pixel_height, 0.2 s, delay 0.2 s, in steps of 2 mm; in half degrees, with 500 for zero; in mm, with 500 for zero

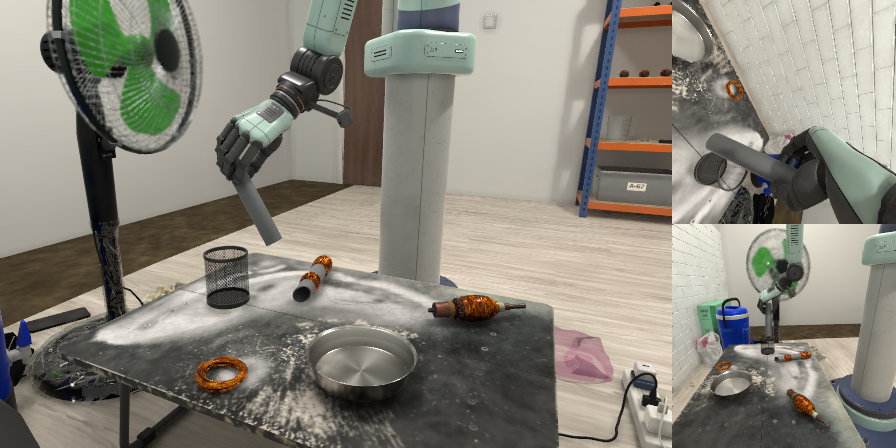R -165 118 765, -49 85 18, -35 0 -94, 25, tips 16 28 124, 21 68 125, 4 68 125, -13 67 121, -28 66 109. Camera 622, 0 26 97, 100 -1 0

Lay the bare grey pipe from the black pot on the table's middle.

R261193237487500464485t498521493i500487497m500494498r500497499l500499500
